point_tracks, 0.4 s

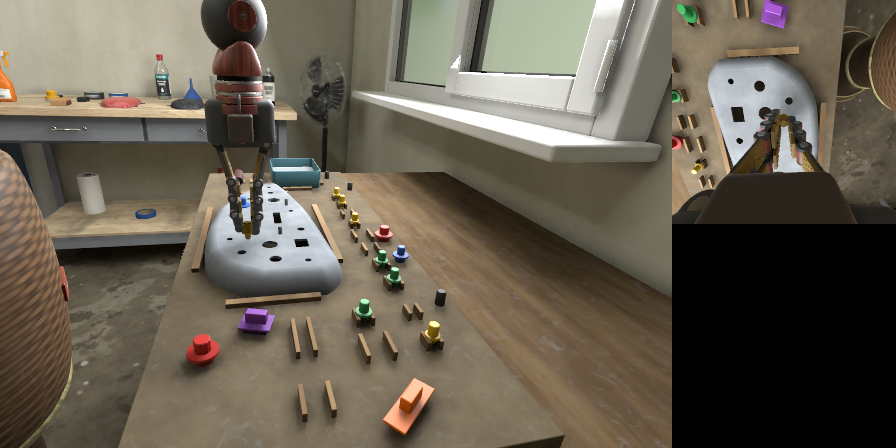R -140 -8 585, -4 92 39, -98 5 -21, 11. Base. Camera 326, 5 -92 -39
0: (241.3, 141.3, 0.539)
1: (255.9, 217.5, 0.589)
2: (235.8, 218.4, 0.582)
base: (0.000, 0.000, 0.000)

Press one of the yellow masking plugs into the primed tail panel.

0: (221.6, 140.9, 0.556)
1: (233.5, 215.0, 0.605)
2: (220.6, 215.5, 0.601)
